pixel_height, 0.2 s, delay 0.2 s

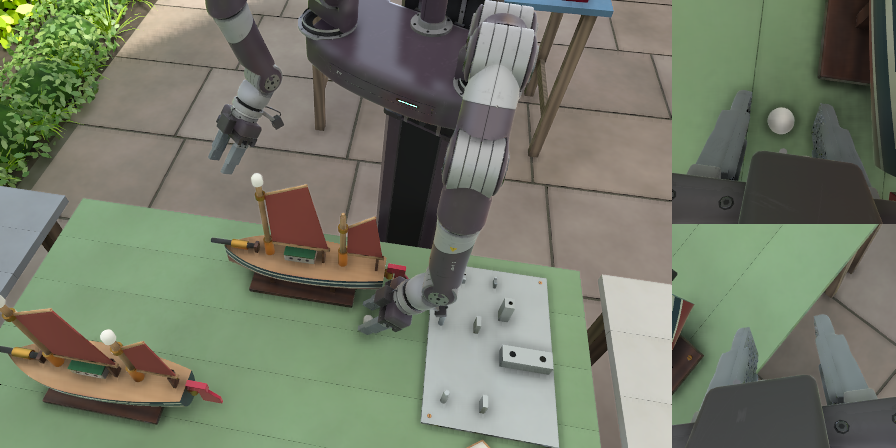R -264 856 849, -49 79 -38, -61 0 79, 47. L 69 1011 534, -56 82 13, 22 0 98, 50. Base. Camera 1028, 0 79 61, 100 0 0

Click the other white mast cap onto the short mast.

R221161172 L366317013500500500500 B500500500
